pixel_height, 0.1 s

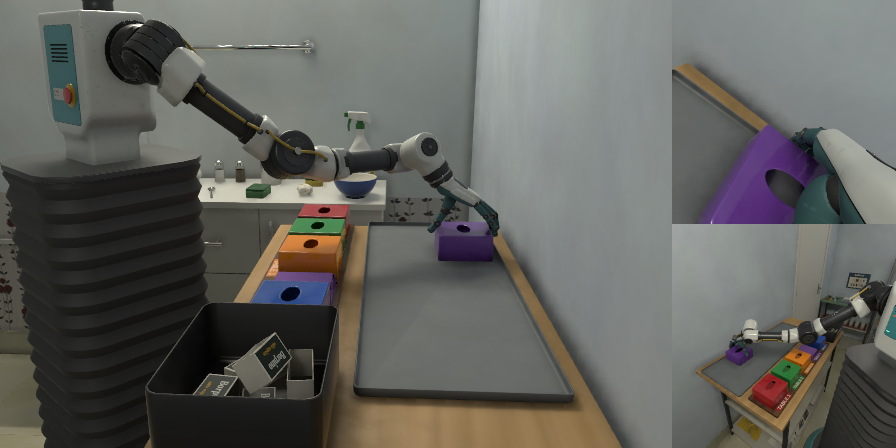R 297 431 1431, 0 100 0, 100 0 -7, 96, tips 15 -26 115, 21 118 118, 4 118 119, -12 117 115, -29 114 95. Base. Camera 486, 0 28 96, 100 1 0

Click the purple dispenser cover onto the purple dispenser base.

R462231055t500507504i500490505m500492505r500491506l500492506 B500500500
